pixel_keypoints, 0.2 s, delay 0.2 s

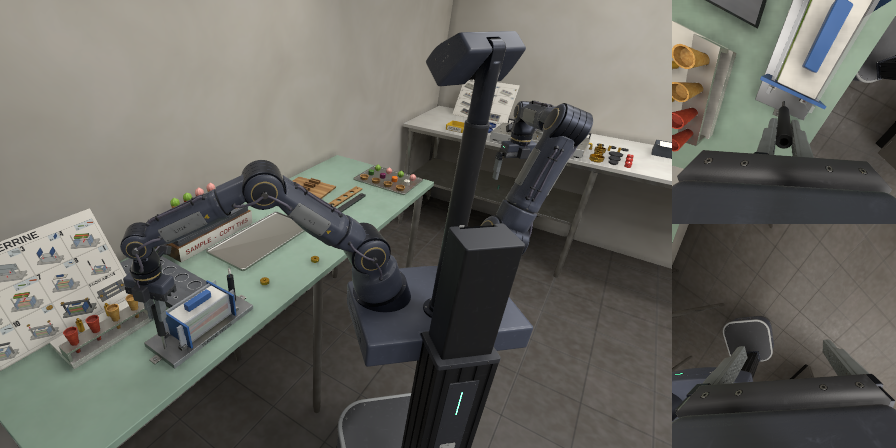R 624 -174 1472, -3 86 50, 98 -6 16, 110. L -459 232 1063, -3 87 50, 97 15 -21, 19. Base. Camera 888, 3 -86 -50

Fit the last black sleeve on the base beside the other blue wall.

R682377500656427500690424500 L316601526328655526322653522 B500500500
